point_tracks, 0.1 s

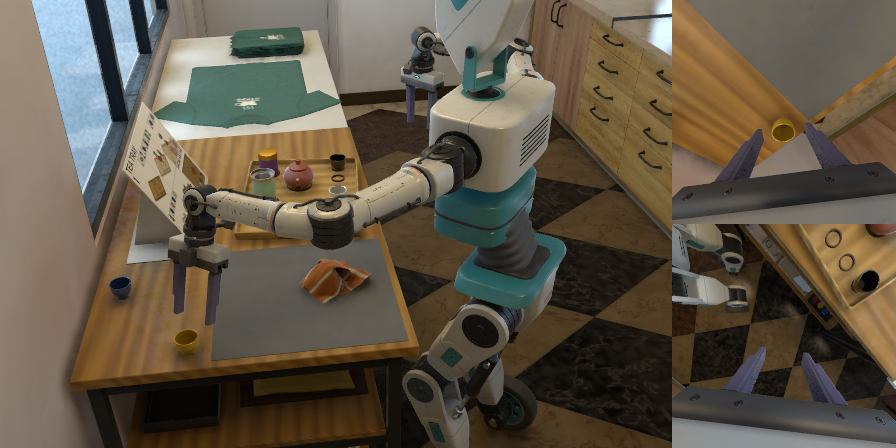R 263 -320 2143, 3 84 54, -71 -36 60, 67. L -312 197 1519, -11 95 27, 88 23 -43, 77. Base. Camera 1872, -3 -84 -53
0: (420.9, 83.5, 2.079)
1: (430.6, 124.0, 2.117)
2: (408.7, 116.5, 2.169)
10: (196.7, 261.1, 1.486)
11: (211.0, 318.5, 1.498)
12: (176.4, 306.1, 1.540)
base: (0.000, 0.000, 0.000)

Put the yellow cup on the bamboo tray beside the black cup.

0: (420.8, 83.5, 2.079)
1: (430.6, 124.0, 2.117)
2: (408.7, 116.6, 2.169)
10: (190.2, 269.9, 1.477)
11: (202.9, 328.2, 1.487)
12: (168.7, 314.6, 1.529)
